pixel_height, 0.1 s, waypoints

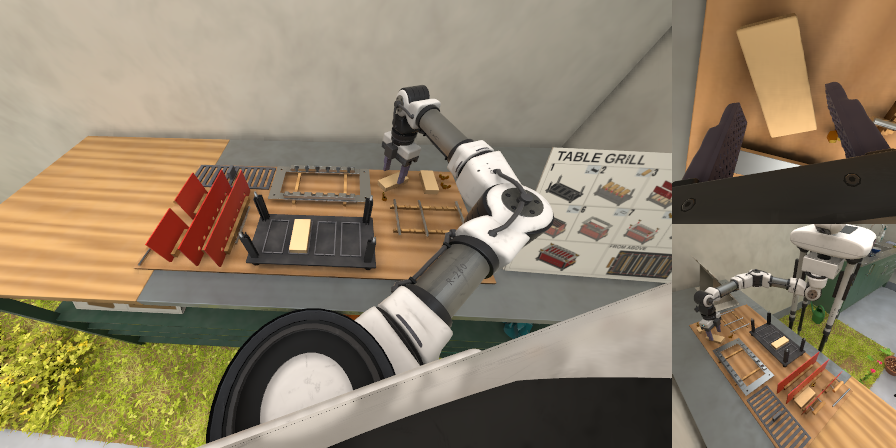R 187 480 571, 0 100 0, 49 0 -87, 63. Base. Head -16 53. Camera 536, 0 80 60, 100 0 0

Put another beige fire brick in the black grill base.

R393178029500500500500 B500500500 E505497
